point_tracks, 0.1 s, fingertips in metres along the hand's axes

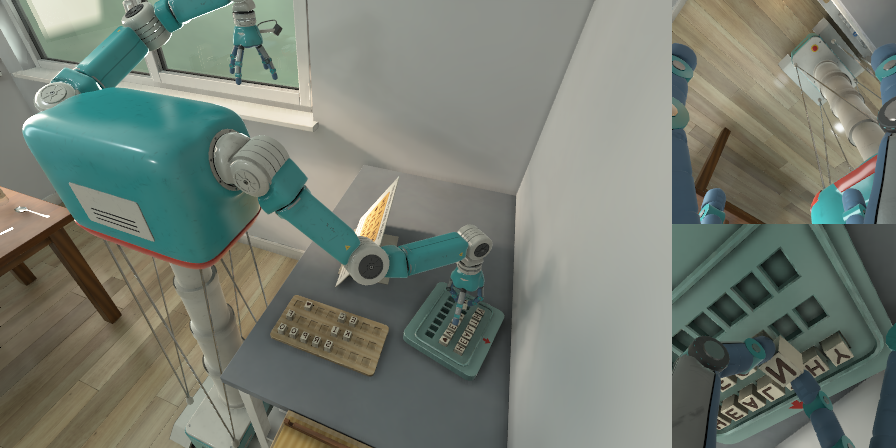R 366 219 1001, 10 81 57, 86 22 -46, 20, tips 0 -17 123, 91 0 113, 0 16 123, -94 0 110. L -244 -444 1029, 1 76 65, 92 24 -30, 126, tips 0 73 123, 73 0 123, 0 -73 123, -73 0 123. Base. Camera 894, 0 -76 -65
0: (467.7, 268.5, 0.932)
1: (455.9, 297.3, 1.010)
2: (470.2, 301.7, 0.992)
3 thumb: (0.000, -0.017, 0.123)
4 index: (0.091, 0.000, 0.113)
5 middle: (0.000, 0.016, 0.123)
6 ring: (-0.094, 0.000, 0.110)
10: (244.9, 25.9, 0.951)
11: (273.6, 74.8, 1.007)
12: (231.3, 69.1, 1.051)
13 thumb: (0.000, 0.073, 0.123)
14 index: (0.073, 0.000, 0.123)
15 middle: (0.000, -0.073, 0.123)
16 ring: (-0.073, 0.000, 0.123)
base: (0.000, 0.000, 0.000)

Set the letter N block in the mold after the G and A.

0: (468.6, 270.8, 0.943)
1: (457.9, 299.3, 1.020)
2: (470.2, 304.2, 1.001)
3 thumb: (0.000, -0.016, 0.122)
4 index: (0.094, 0.000, 0.111)
5 middle: (0.000, 0.014, 0.122)
6 ring: (-0.095, 0.000, 0.110)
10: (244.9, 25.9, 0.951)
11: (273.7, 74.9, 1.007)
12: (231.3, 69.1, 1.051)
